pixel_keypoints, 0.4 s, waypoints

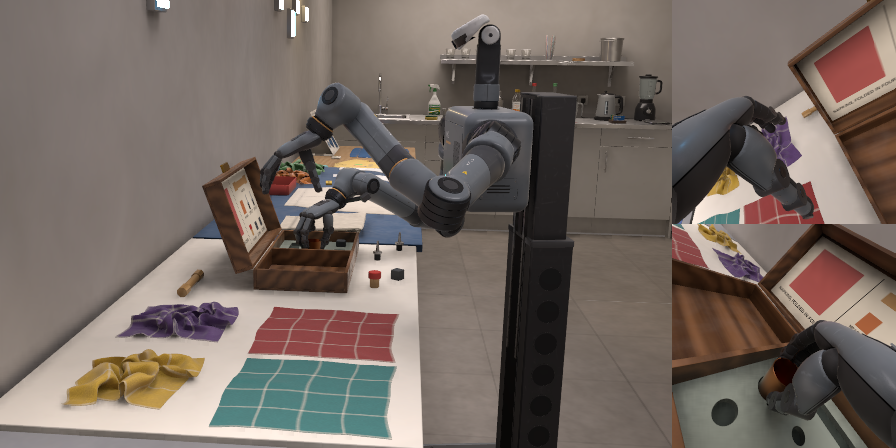R -63 58 2133, -16 99 1, -83 -12 -55, 35, tips 17 20 123, 26 72 124, 6 70 125, -14 43 56. L -101 -85 1781, -1 98 21, 100 0 6, 96, tips 17 13 122, 29 -106 123, 6 -107 125, -18 -107 121. Base. Camera 1415, 1 -98 -21

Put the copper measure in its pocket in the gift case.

R483466500485531501467528499t500498500i500502500m500501500r500500500 L456366500 B500500500
